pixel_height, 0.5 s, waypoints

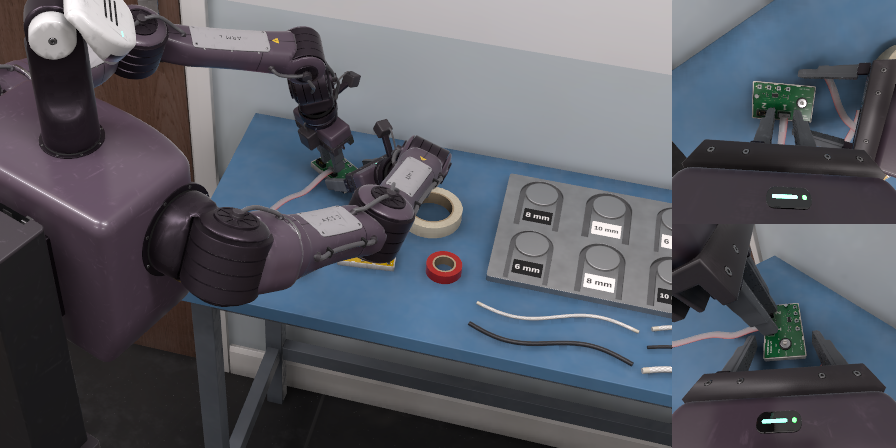R 59 1377 1586, -53 56 64, 77 0 64, 80. L 25 1353 1597, 20 97 16, 64 0 -77, 25. Base. Camera 1398, 2 69 72, 100 -2 0

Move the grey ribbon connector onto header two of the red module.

R347173017500500500500 L332160044500500500501 B500500500
